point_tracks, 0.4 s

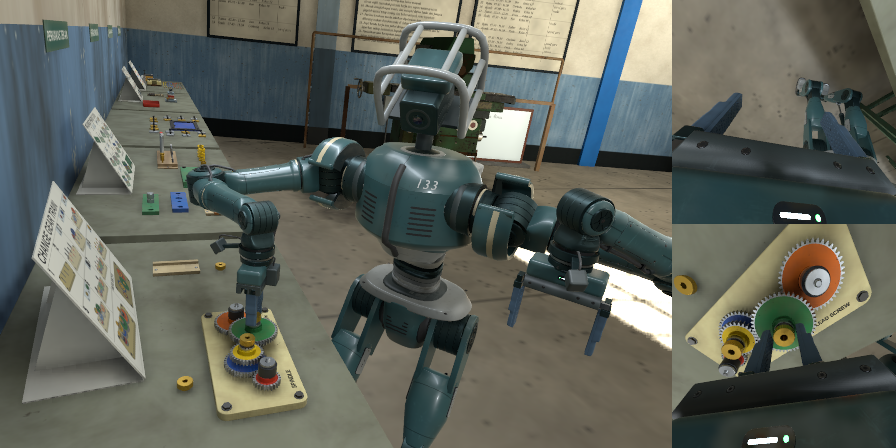R -167 183 974, -10 93 34, 10 -33 94, 33. L 350 177 784, -9 93 35, -83 -27 50, 110. Base. Camera 607, 10 -93 -34
0: (255.5, 259.5, 0.933)
1: (249.5, 320.0, 0.949)
2: (256.3, 306.7, 0.999)
10: (568.4, 264.9, 0.742)
11: (509.0, 316.4, 0.817)
12: (592.3, 346.8, 0.752)
base: (0.000, 0.000, 0.000)

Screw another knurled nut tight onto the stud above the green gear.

0: (255.6, 259.5, 0.933)
1: (251.0, 321.1, 0.946)
2: (255.0, 305.7, 1.002)
10: (568.1, 264.9, 0.742)
11: (508.8, 316.4, 0.817)
12: (592.1, 346.8, 0.752)
